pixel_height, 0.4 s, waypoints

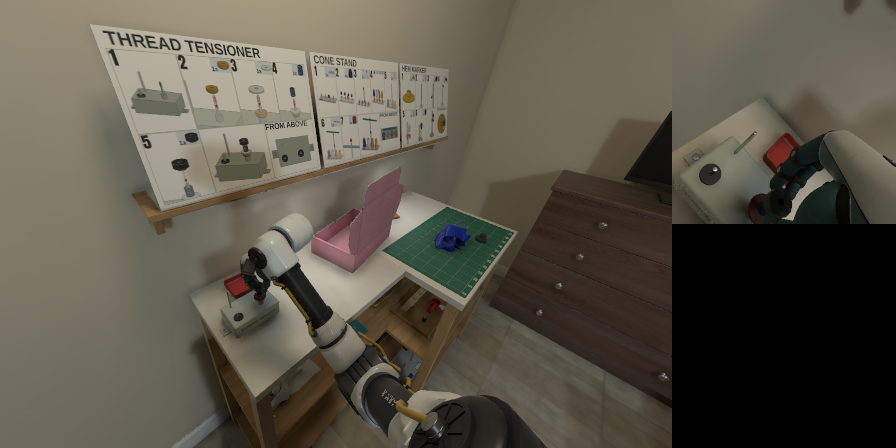R -168 492 477, 1 100 1, -86 0 51, 19, tips 16 30 124, 24 64 126, 6 64 125, -10 40 58, -21 40 53. Base. Head -48 28. Camera 601, 3 52 85, 100 -7 0

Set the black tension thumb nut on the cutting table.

R258284111499414500485t500512496i498492498m500494498r499501499l500500499 B500500500 E501500
